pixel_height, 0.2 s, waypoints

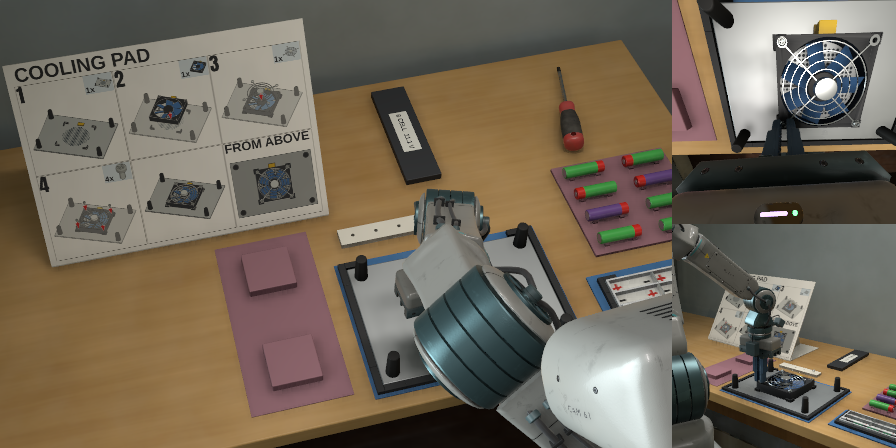R 127 1134 763, 1 100 0, 95 -1 30, 7. Base. Camera 1181, -1 77 64, 100 1 0

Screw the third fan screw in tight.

R436325046500500500510 B500500500
